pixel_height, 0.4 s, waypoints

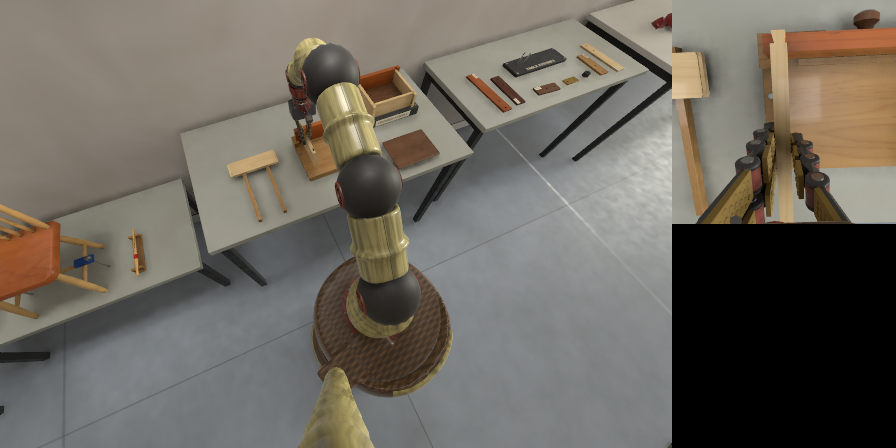R -125 824 800, -2 100 0, 92 2 40, 13. Base. Camera 990, 0 90 43, 100 0 0

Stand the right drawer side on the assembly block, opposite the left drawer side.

R305141140500500500487 B500500500
